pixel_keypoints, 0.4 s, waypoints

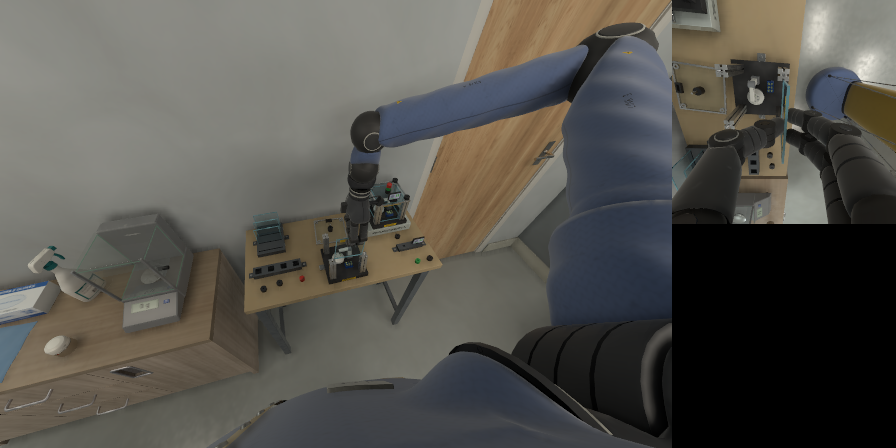R 54 45 765, -6 72 70, 25 69 -68, 0, tips 0 -9 176, 15 11 177, -15 11 178. Base. Head -14 48. Camera 857, 0 -67 -75

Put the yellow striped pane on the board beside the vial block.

R520481512515517511517523511t500517492i500486494m500485493 B500500500 E500500
